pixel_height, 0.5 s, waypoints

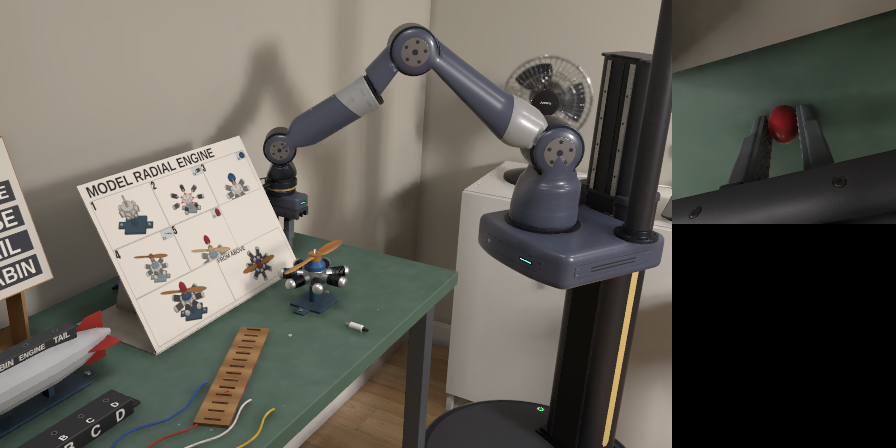R -111 609 1492, 0 100 0, -87 0 49, 24. Base. Camera 625, 1 35 94, 100 -2 0

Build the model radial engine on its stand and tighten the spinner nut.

R281228052500500500476 B500500500
